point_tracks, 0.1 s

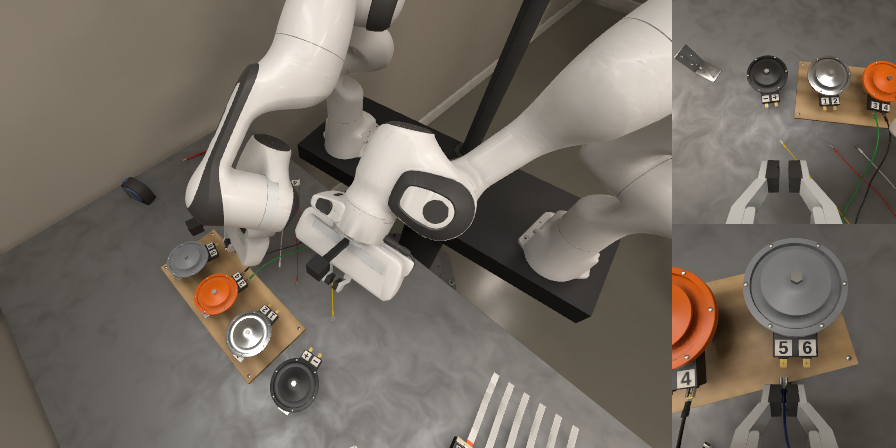R -245 44 747, -46 69 56, -50 -72 47, 4. L -3 99 567, -37 83 42, -78 -53 35, 8. Camera 706, -2 -54 -84
0: (244.7, 204.6, 0.680)
1: (230.8, 245.9, 0.742)
2: (227.2, 238.2, 0.753)
10: (361.0, 222.5, 0.516)
11: (327.1, 274.7, 0.572)
12: (339.3, 284.0, 0.562)

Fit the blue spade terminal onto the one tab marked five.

0: (244.6, 204.7, 0.680)
1: (230.4, 245.4, 0.742)
2: (227.4, 238.9, 0.752)
10: (361.0, 222.6, 0.516)
11: (326.8, 274.6, 0.572)
12: (339.6, 284.2, 0.562)
